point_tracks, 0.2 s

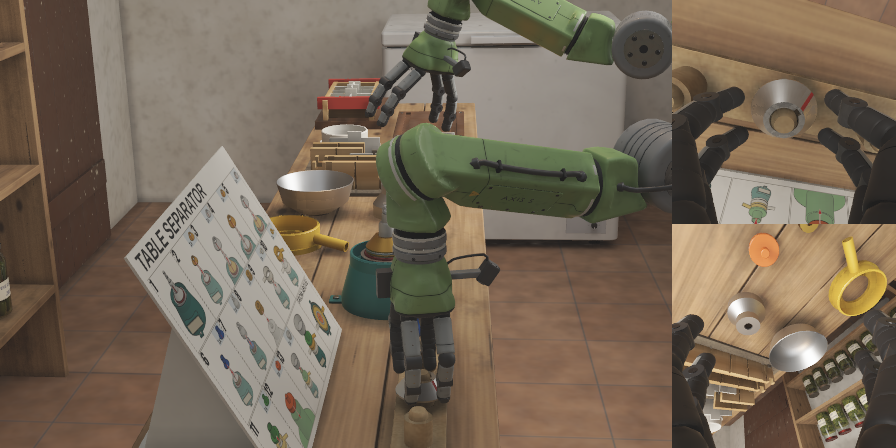R 125 -182 1770, -30 87 39, -80 -1 -60, 126, tips 18 -71 146, 18 71 147, -18 71 147, -18 -71 147. L 98 176 1205, 4 95 32, 11 31 -94, 62, tips 19 39 146, 18 -39 147, -18 -39 147, -18 39 147. Base. Camera 594, -3 -95 -32
0: (432.8, 50.4, 1.723)
1: (440.3, 119.0, 1.814)
2: (375.6, 113.2, 1.726)
3: (0.018, -0.071, 0.146)
4: (0.018, 0.071, 0.147)
5: (-0.018, 0.071, 0.147)
6: (-0.018, -0.071, 0.147)
10: (418.9, 278.4, 1.167)
11: (426.6, 391.5, 1.166)
12: (413.5, 359.4, 1.244)
13: (0.019, 0.039, 0.146)
14: (0.018, -0.039, 0.147)
15: (-0.018, -0.039, 0.147)
16: (-0.018, 0.039, 0.147)
base: (0.000, 0.000, 0.000)

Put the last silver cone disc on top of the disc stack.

0: (432.9, 50.3, 1.723)
1: (440.4, 119.0, 1.814)
2: (375.7, 113.2, 1.726)
3: (0.018, -0.071, 0.147)
10: (419.2, 287.0, 1.170)
11: (426.3, 399.8, 1.169)
12: (413.3, 367.2, 1.247)
13: (0.019, 0.040, 0.146)
14: (0.018, -0.040, 0.147)
